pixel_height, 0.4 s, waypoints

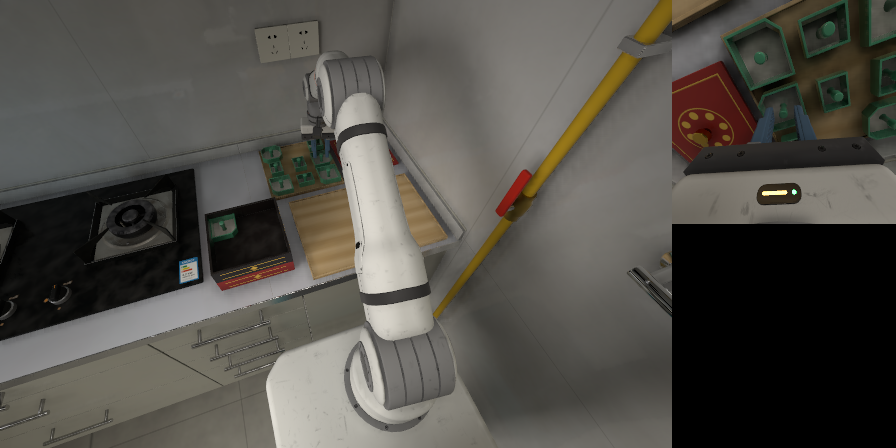R -49 644 770, 0 100 0, -100 0 -7, 28. Base. Camera 688, 0 80 60, 100 0 0

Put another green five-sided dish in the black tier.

R320152043500500500479 B500500500
